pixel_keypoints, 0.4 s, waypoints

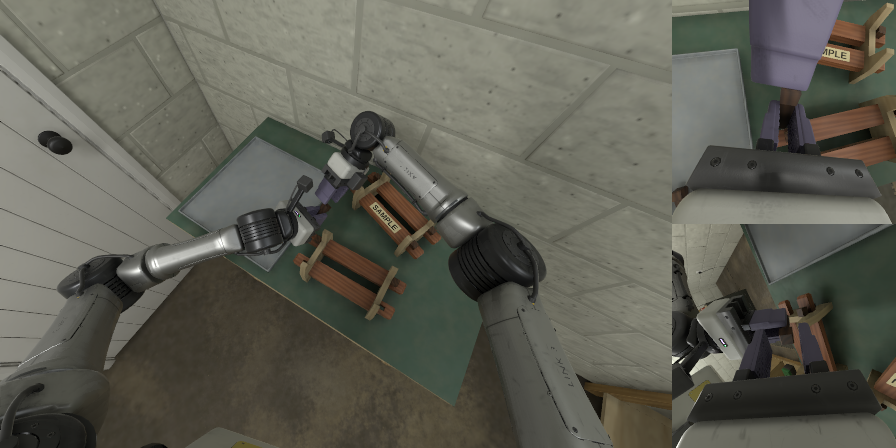R -18 -70 605, -54 68 50, 55 -16 82, 36. L -47 -19 625, 57 -18 80, 64 71 -29, 14. Base. Head 15 64. Camera 702, 0 -44 -90

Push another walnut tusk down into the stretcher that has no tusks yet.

R515405520480465519494463517 L444501500482492503478483497 B500500500 E499500
